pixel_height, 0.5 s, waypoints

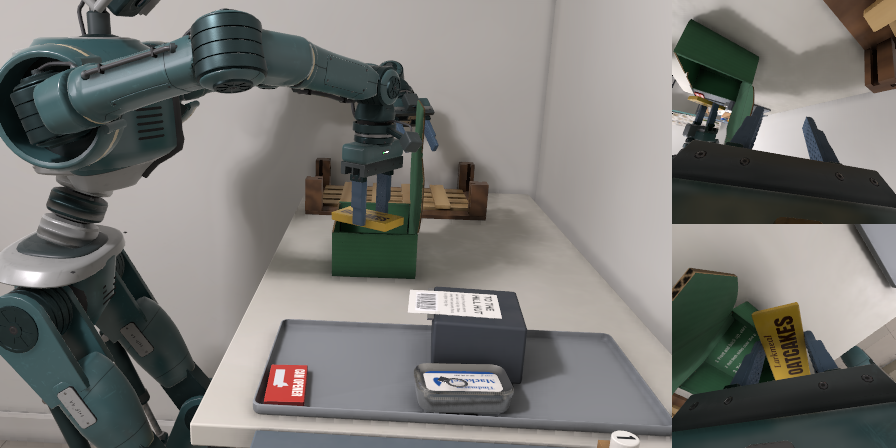R 62 287 1055, -1 100 1, -62 0 -79, 55. L 188 232 1430, 28 64 -71, 93 0 36, 56. Base. Camera 410, 0 28 96, 100 -2 0

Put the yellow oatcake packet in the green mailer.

R375191117501432499499 L419144177
